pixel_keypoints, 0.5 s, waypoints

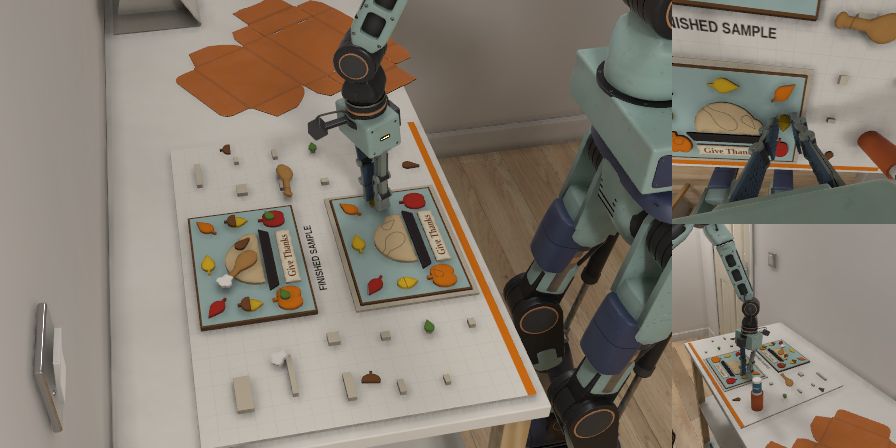R 67 -50 1538, 11 71 70, -52 -56 65, 22. Base. Camera 1018, -1 -75 -66

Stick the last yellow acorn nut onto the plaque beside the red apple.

R533372501549469498530441504 B500500500
